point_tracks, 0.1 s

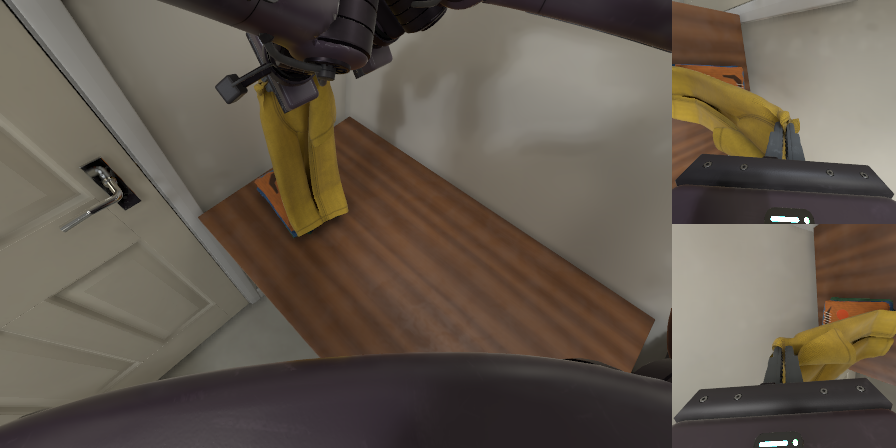R -13 -299 539, -54 -9 84, 41 84 36, 4. L -108 -235 499, -38 -20 90, -41 -84 -36, 4. Base. Camera 720, 0 -52 -85
0: (370.2, 24.7, 0.439)
1: (324.7, 48.7, 0.535)
2: (330.3, 62.5, 0.544)
10: (286.4, 59.4, 0.390)
11: (266.0, 73.1, 0.494)
12: (273.2, 87.7, 0.503)
base: (0.000, 0.000, 0.000)

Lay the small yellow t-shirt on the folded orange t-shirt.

0: (363.3, 28.4, 0.452)
1: (319.8, 50.2, 0.547)
2: (325.7, 64.8, 0.557)
10: (281.8, 62.9, 0.403)
11: (263.1, 75.9, 0.508)
12: (268.9, 87.8, 0.515)
